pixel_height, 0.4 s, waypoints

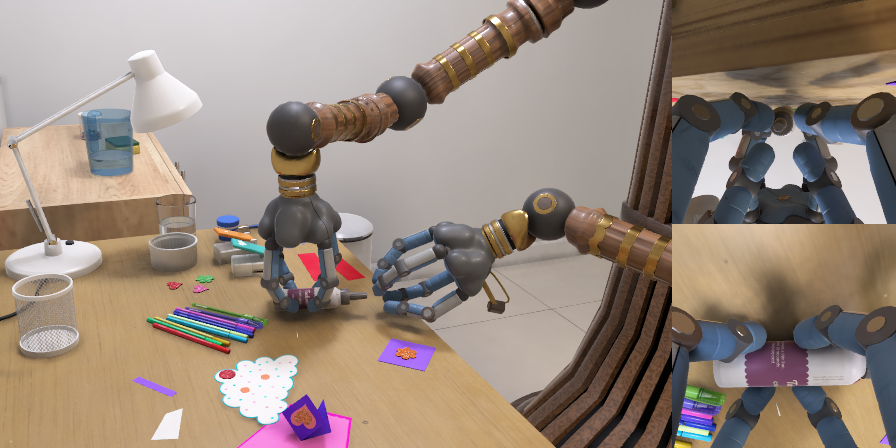R -37 518 1052, 7 100 0, 67 -5 -74, 41, tips 0 -32 177, 29 -5 176, -5 28 176, -30 5 176. L 100 502 1045, -85 52 5, 33 61 -72, 30, tips 0 24 179, 24 0 179, 0 -25 179, -24 0 179. Camera 547, 1 35 94, 100 -3 0

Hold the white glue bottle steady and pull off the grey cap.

R303294031500500497485t499521489i474517485m515475485r525479485 L388291045499500501501t500500500i500500500m500500500r500500500
